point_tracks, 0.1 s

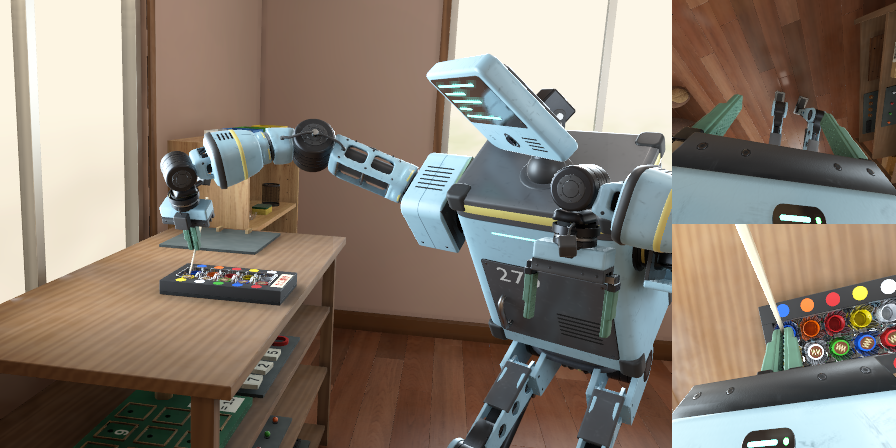R -340 48 1545, 3 79 61, 99 8 -15, 4. L 361 149 1009, -4 98 18, -76 -15 63, 110. Base. Camera 453, 4 -98 -19
0: (184.7, 202.5, 1.471)
1: (188.8, 242.6, 1.546)
2: (198.1, 243.4, 1.543)
10: (573.4, 243.5, 0.987)
11: (525.8, 308.5, 1.050)
12: (607.6, 328.7, 0.968)
base: (0.000, 0.000, 0.000)

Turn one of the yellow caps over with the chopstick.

0: (186.2, 199.4, 1.478)
1: (190.1, 241.2, 1.548)
2: (198.0, 241.8, 1.545)
10: (573.4, 243.5, 0.987)
11: (525.8, 308.6, 1.050)
12: (607.7, 328.7, 0.968)
